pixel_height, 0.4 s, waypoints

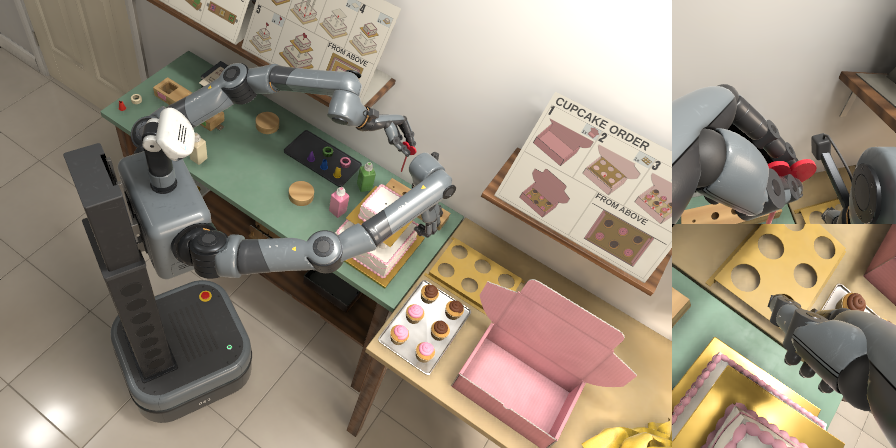R 368 1435 1073, -38 88 29, 71 47 -52, 0, tips 67 95 79, 27 81 105, 6 85 111, -16 79 105. L 320 1236 1146, 59 64 -49, -64 0 -77, 0, tips 17 -37 124, 24 -53 125, 6 -53 125, -13 -42 57. Base. Camera 1632, 8 81 58, 100 -10 0

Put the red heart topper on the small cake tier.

R412214197t499500500i500499500m500500500r500500501 L398154392500501500500t501489496i499507497m500505497r500501501 B500500500
